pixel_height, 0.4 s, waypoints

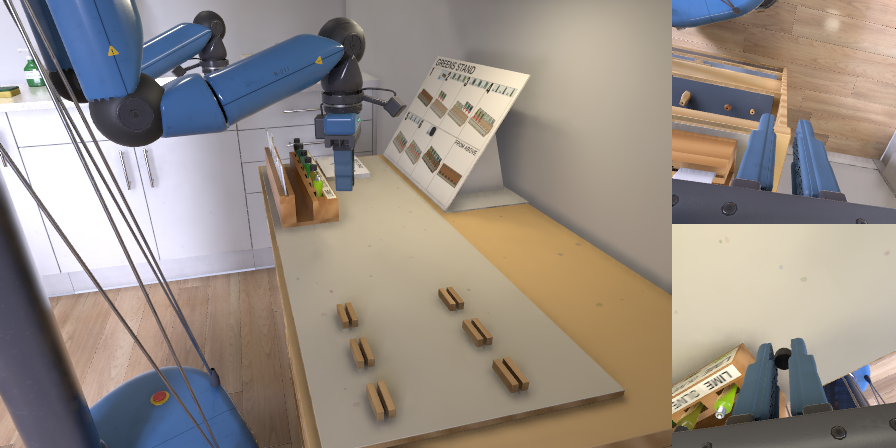R 7 271 740, 0 100 -1, -15 -1 -99, 15. L -300 253 1159, 1 100 -1, -22 1 97, 19. Base. Camera 387, -1 43 90, 100 3 0

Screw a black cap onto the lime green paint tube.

R319161127501428501485 L222121134500500500500 B500500500
